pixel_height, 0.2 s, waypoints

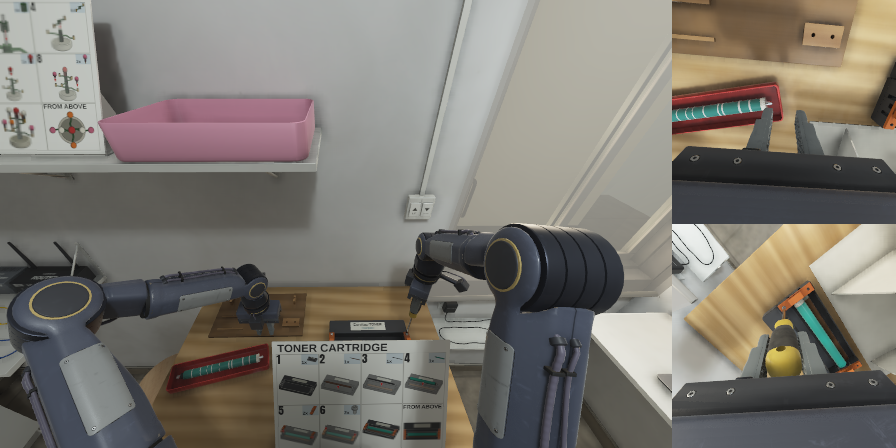R 237 608 434, 0 100 0, -52 0 -85, 32. L -214 694 402, 0 100 0, 100 0 1, 26. Base. Camera 822, 0 59 81, 100 0 0

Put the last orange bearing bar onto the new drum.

R416302218500463500468 L265329127 B500500500
